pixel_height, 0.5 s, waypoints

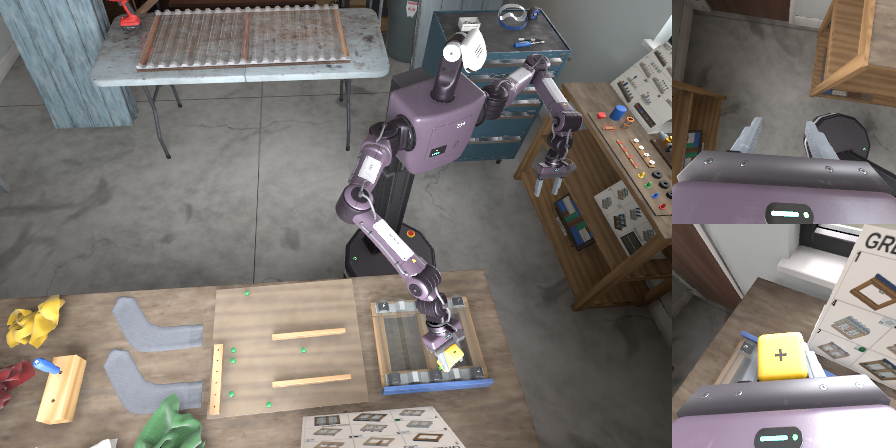R 357 1177 341, 37 76 -54, -82 0 -57, 42. L 845 1200 1007, 6 93 -37, -99 1 -13, 62. Base. Camera 1404, 1 82 58, 100 -2 0

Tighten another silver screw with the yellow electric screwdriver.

R450362218500500500490 L545191204500500500500 B500500500
